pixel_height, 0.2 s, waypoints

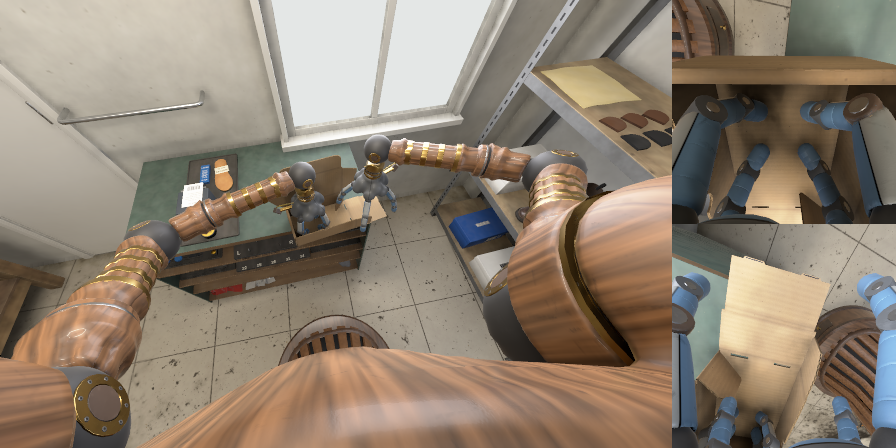R 121 764 528, 0 100 0, -18 0 -98, 195, tips 0 -110 179, 109 0 179, 0 110 179, -110 2 179. L -102 819 476, 0 100 0, -91 0 42, 58, tips 0 38 179, 38 0 179, 0 -39 179, -38 0 179. Base. Camera 841, 0 87 50, 100 0 0

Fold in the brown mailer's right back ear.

R374201103500500500500t500500500i500500500m500500500r499499499 L310223012500500499508t500509503i503500502m500500501r497499501
